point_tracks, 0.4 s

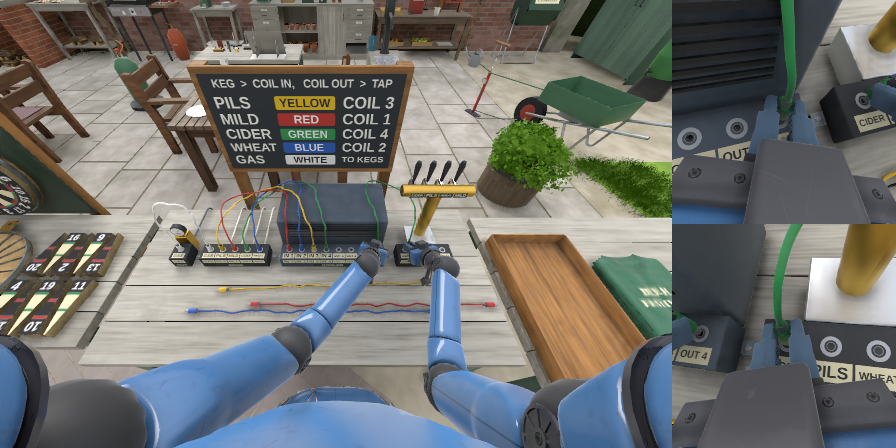R 284 86 935, -21 -21 95, 97 -19 17, 15. L 158 85 935, 30 -19 94, 93 29 -24, 15. Base. Head 0 50. Camera 877, 0 -64 -77
0: (425.4, 255.5, 0.821)
1: (403.8, 246.0, 0.932)
2: (411.9, 244.1, 0.938)
10: (370.7, 254.3, 0.823)
11: (379.9, 246.1, 0.931)
12: (371.3, 243.3, 0.939)
base: (0.000, 0.000, 0.000)
head: (-0.001, 0.880)

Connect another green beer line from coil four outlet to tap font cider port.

0: (424.0, 257.9, 0.833)
1: (404.5, 247.8, 0.946)
2: (409.2, 246.7, 0.949)
10: (370.2, 257.1, 0.836)
11: (377.5, 248.1, 0.945)
12: (372.6, 246.5, 0.950)
head: (0.000, 0.880)
